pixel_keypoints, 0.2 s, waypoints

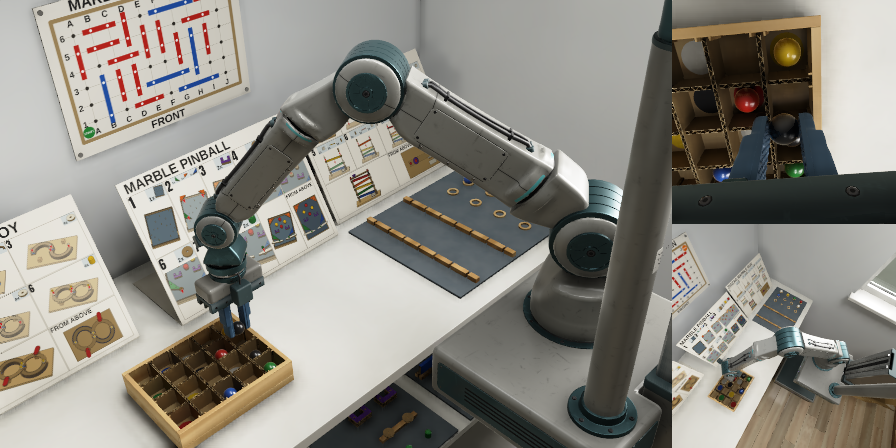R -177 181 1333, 5 83 56, 74 -41 53, 23. Base. Camera 1741, -6 -82 -57

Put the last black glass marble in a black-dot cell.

R365592480371675486380667477 B500500501
